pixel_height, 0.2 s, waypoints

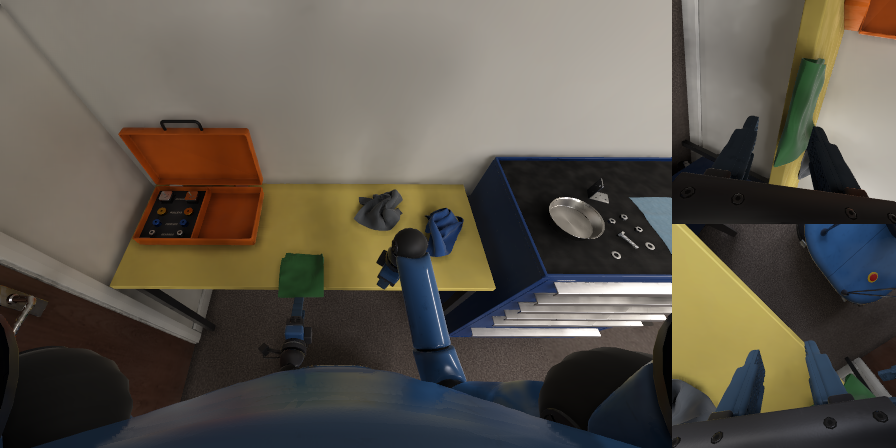R 148 775 310, -8 100 5, -54 0 -84, 44. L -115 883 251, 1 37 93, 0 -93 37, 53. Base. Head 0 57. Camera 887, 0 84 54, 100 0 0

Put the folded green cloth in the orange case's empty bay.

R385276112 L299301005 B500500500
